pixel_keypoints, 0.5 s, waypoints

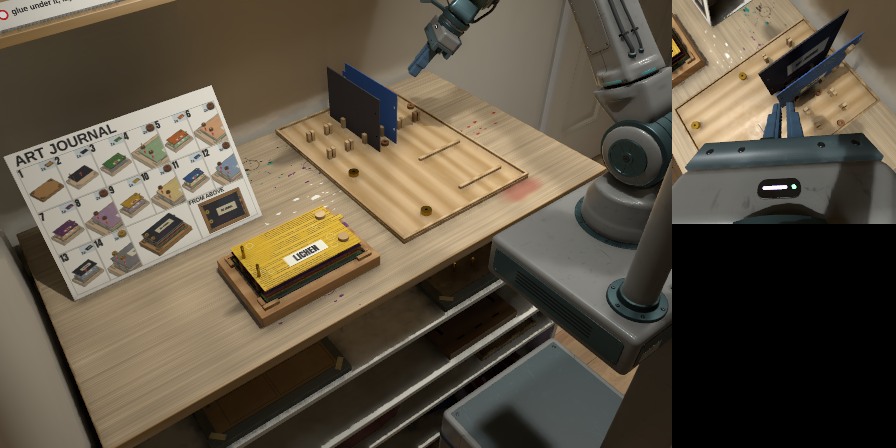R 183 -362 1394, -57 64 52, -4 -65 76, 7. Base. Camera 863, -5 -75 -66

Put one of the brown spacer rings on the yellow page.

R589245580560309571557294582 B500500500
